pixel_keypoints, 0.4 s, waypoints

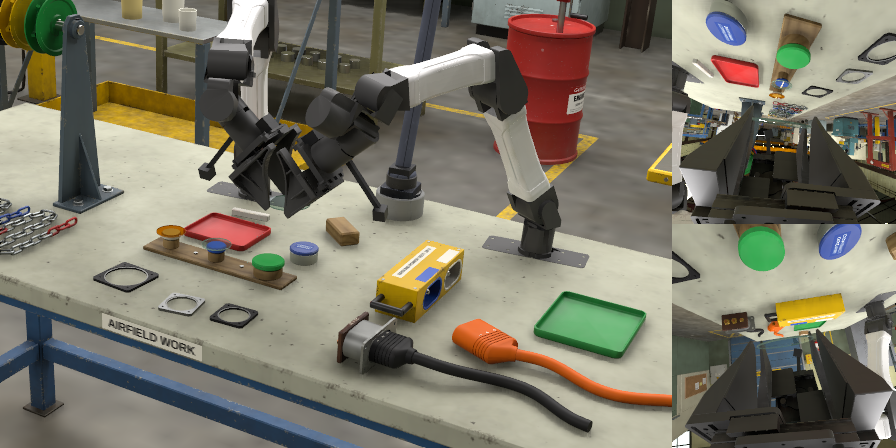R -108 -47 1943, 64 77 0, 39 -33 86, 75. L -62 -30 1926, -71 47 52, -42 30 -86, 71. Camera 876, 6 -92 -39

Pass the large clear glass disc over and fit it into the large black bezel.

R395381500427472499451448499 L513421500452483501474462499
